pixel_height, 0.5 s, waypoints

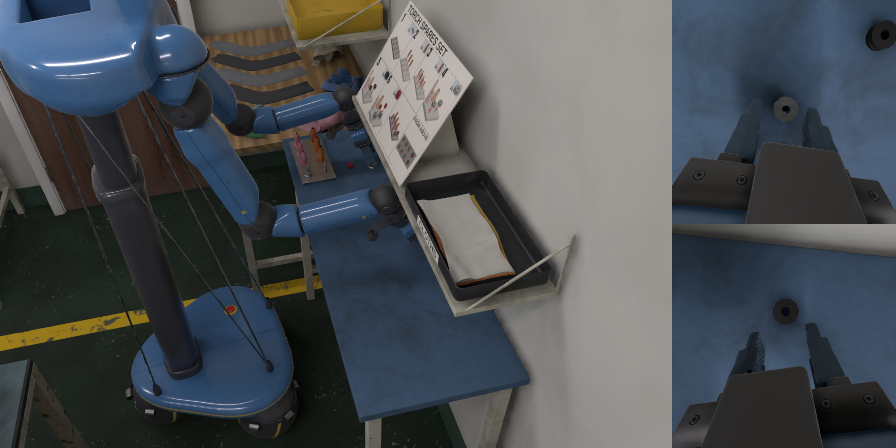R 178 1162 1197, 43 87 26, 51 0 -86, 47. L 66 1154 1581, 34 94 0, 1 -1 -100, 46. Base. Camera 1196, -3 68 74, 100 4 0

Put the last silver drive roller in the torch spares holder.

R419238033500500500500 L370155038500500500500 B500500500
